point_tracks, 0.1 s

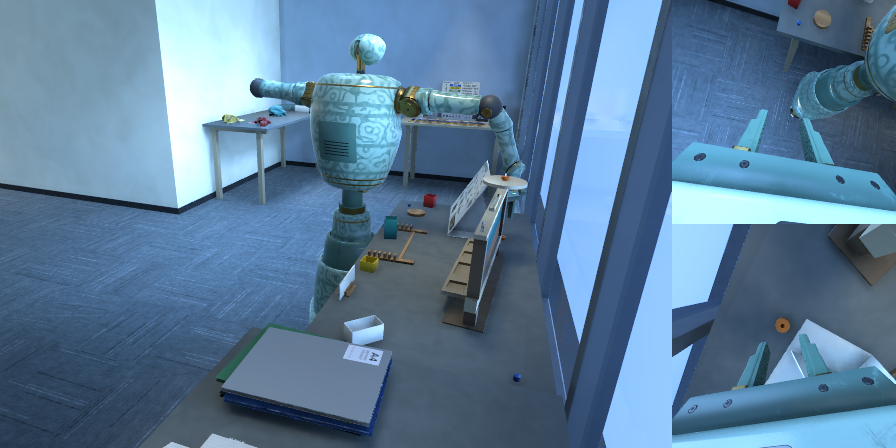R 725 -34 1940, -2 94 34, -90 13 -42, 42. L -56 -520 2435, 43 89 15, -32 31 -89, 45. Base. Camera 744, 2 -94 -35
0: (509.0, 187.9, 1.899)
1: (510.1, 214.2, 1.953)
2: (499.3, 216.0, 1.927)
10: (314.9, 105.2, 2.417)
11: (322.5, 126.8, 2.406)
12: (326.7, 125.3, 2.465)
base: (0.000, 0.000, 0.000)

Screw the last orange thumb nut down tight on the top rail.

0: (508.4, 190.8, 1.904)
1: (509.7, 217.0, 1.957)
2: (499.0, 218.8, 1.931)
10: (314.8, 105.2, 2.417)
11: (322.4, 126.8, 2.406)
12: (326.6, 125.4, 2.465)
base: (0.000, 0.000, 0.001)
